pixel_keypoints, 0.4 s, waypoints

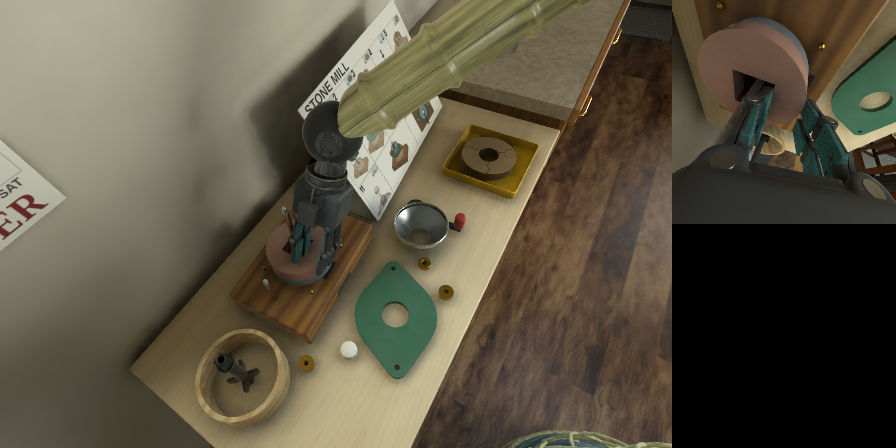R -40 54 654, -16 79 59, 88 39 -28, 38. Camera 675, -12 -57 -82

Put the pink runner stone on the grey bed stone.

R486460499461531501493555497
